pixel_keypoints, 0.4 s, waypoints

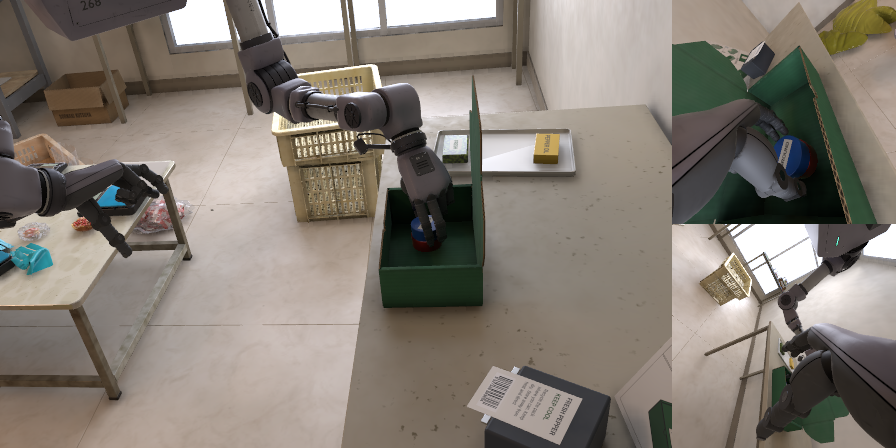R -296 -8 996, 64 57 51, 24 -78 57, 96, tips 15 -13 123, 26 104 125, 5 106 125, -11 40 66, -27 37 60. L 165 2 1185, 26 79 56, -22 -51 83, 70, tips 15 -3 125, 24 -88 126, 5 -88 126, -11 -41 60, -27 -38 56. Base. Camera 1512, -13 -83 -54

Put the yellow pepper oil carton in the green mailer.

Rt500501501i500501500m500499500r500500500l500500500 L575402490580467492598507488t500499500i500499500m500499500r500501505l500500504 B500500500
